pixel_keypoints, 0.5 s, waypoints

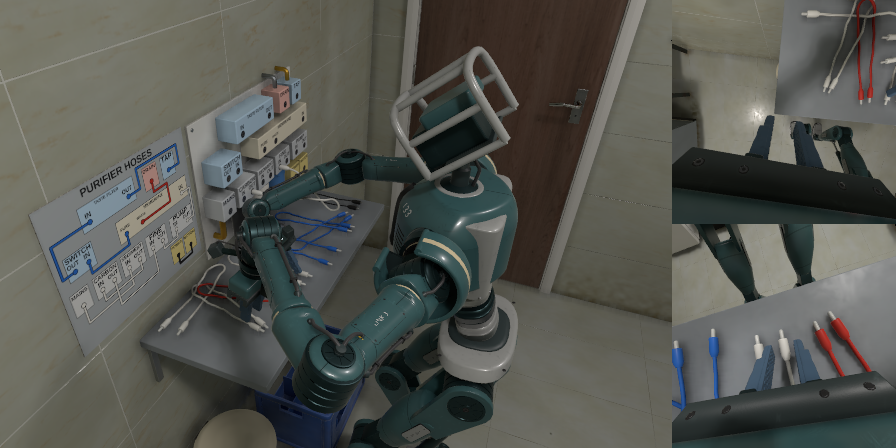R -117 137 1387, 45 84 31, -44 51 -74, 28. L -172 176 1021, -18 76 62, 49 -48 73, 28. Base. Camera 1763, 1 -83 -56

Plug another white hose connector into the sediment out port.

R436528509461573508453588509 L420565500 B500500500
